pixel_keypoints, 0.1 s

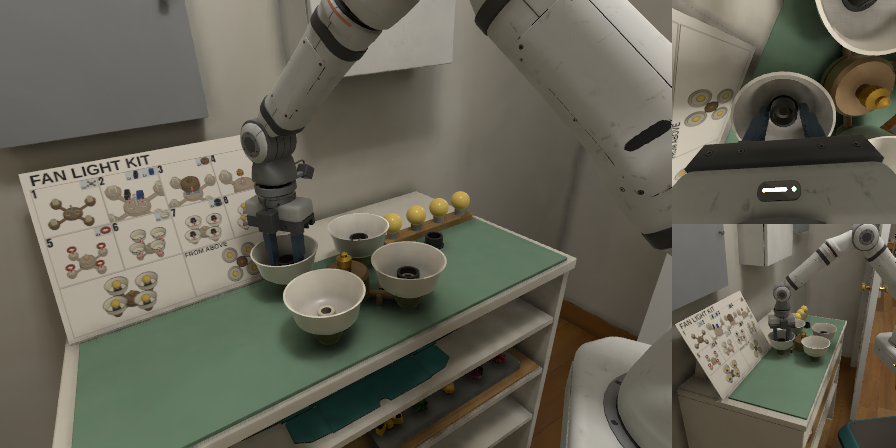R -90 67 702, 8 90 42, 90 13 -43, 44. Base. Camera 429, -7 -90 -43

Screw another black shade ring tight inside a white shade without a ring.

R441462499445552487456554511 B500500500
